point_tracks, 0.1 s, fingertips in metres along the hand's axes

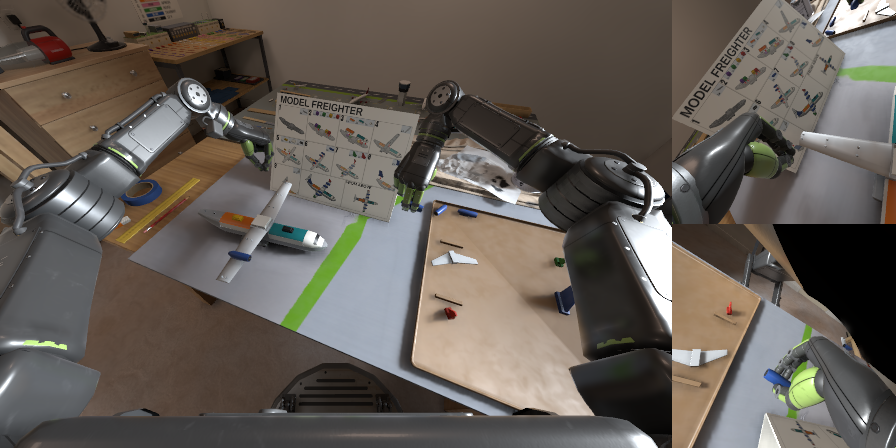R 188 -51 551, 2 65 76, -54 65 -54, 12, tips 15 33 124, 24 60 125, 6 60 125, -10 42 56, -22 42 51. L -210 -167 645, 0 64 76, -85 40 -33, 0, tips 15 -42 124, 24 -50 125, 6 -50 125, -10 -42 60, -21 -40 55. Base. Head 0 49. Camera 532, 0 -65 -76
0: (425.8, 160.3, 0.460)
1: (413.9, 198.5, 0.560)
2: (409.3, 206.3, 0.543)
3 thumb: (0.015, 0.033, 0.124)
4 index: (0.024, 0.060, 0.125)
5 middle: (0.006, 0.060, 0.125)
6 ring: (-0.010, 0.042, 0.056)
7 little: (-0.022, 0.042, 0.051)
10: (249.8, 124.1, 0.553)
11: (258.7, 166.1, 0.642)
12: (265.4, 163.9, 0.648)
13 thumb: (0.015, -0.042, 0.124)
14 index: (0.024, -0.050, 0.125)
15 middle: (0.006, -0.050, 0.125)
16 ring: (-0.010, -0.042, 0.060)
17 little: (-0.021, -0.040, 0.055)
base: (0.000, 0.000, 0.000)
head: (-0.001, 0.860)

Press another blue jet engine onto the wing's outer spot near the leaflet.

0: (427.5, 160.7, 0.459)
1: (414.3, 200.3, 0.556)
2: (411.4, 205.1, 0.545)
3 thumb: (0.017, 0.046, 0.120)
4 index: (0.023, 0.053, 0.123)
5 middle: (0.006, 0.055, 0.123)
6 ring: (-0.010, 0.042, 0.057)
10: (250.8, 123.8, 0.552)
11: (259.5, 165.9, 0.640)
12: (266.2, 163.7, 0.647)
13 thumb: (0.016, -0.044, 0.124)
14 index: (0.024, -0.049, 0.125)
15 middle: (0.006, -0.049, 0.125)
17 little: (-0.021, -0.041, 0.055)
base: (0.007, 0.013, 0.022)
